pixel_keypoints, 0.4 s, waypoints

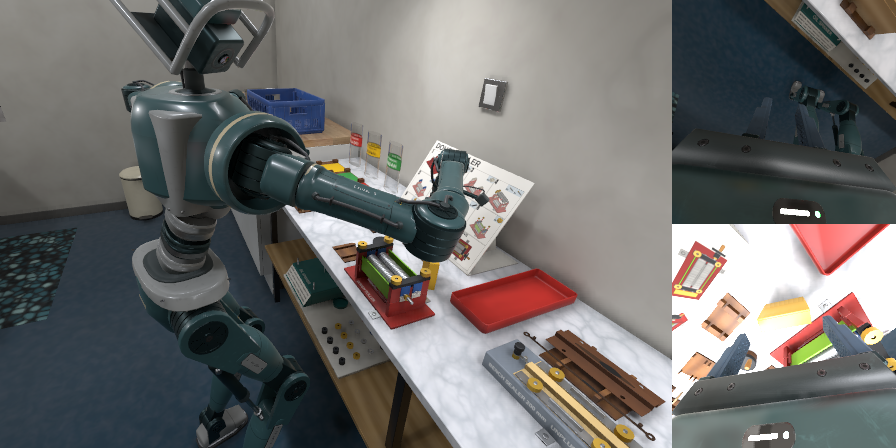R 259 42 929, -4 87 49, -9 49 -87, 102. L -332 -211 1245, -4 88 48, 73 35 -59, 34. Base. Camera 597, 4 -88 -48

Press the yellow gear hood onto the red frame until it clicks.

R606465505595510504601547505 L401356500 B500500500
